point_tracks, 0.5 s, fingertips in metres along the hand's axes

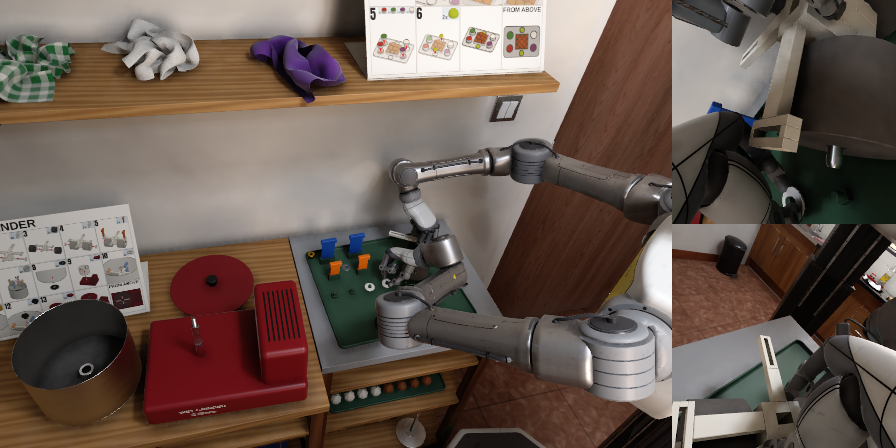R 263 53 1458, -4 72 69, 61 56 -56, 18, tips 15 28 133, 18 77 135, 7 48 68, -11 46 60. L 156 168 1418, -42 80 43, 54 60 -59, 4, tips 17 -38 132, 17 -68 134, 7 -47 72, -11 -44 63. Base. Camera 1915, 7 -73 -67
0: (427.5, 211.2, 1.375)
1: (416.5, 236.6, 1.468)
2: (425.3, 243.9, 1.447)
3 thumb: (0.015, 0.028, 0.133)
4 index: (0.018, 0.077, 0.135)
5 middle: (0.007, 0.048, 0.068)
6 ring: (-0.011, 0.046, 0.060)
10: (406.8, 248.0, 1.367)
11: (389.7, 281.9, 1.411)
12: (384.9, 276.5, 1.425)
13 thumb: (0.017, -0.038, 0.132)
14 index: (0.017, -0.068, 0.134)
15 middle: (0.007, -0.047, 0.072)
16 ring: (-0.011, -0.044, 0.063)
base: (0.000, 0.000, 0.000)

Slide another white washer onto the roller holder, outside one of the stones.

0: (427.8, 210.5, 1.373)
1: (418.5, 237.3, 1.462)
2: (423.9, 241.8, 1.449)
3 thumb: (0.016, 0.068, 0.116)
4 index: (0.023, 0.034, 0.116)
5 middle: (0.007, 0.049, 0.068)
6 ring: (-0.011, 0.046, 0.061)
10: (408.2, 247.2, 1.323)
11: (394.3, 278.3, 1.391)
12: (390.0, 273.5, 1.401)
13 thumb: (0.016, -0.033, 0.134)
14 index: (0.017, -0.068, 0.136)
15 middle: (0.007, -0.047, 0.074)
16 ring: (-0.011, -0.045, 0.065)
